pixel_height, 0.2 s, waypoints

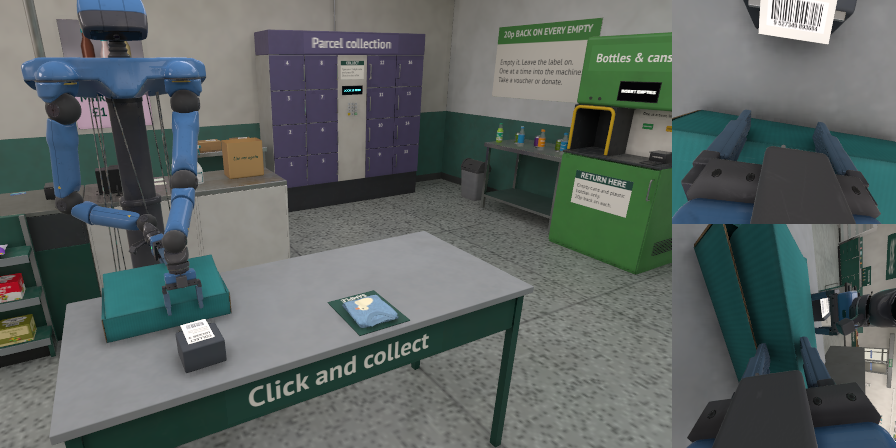R -625 704 1494, 55 52 -65, 24 -84 -48, 45. L -504 756 1285, 10 97 -20, -90 0 -44, 90. Base. Camera 830, 0 34 94, 100 1 0

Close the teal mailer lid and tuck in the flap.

R168265128515501508503 L184307072500500500500 B500500500
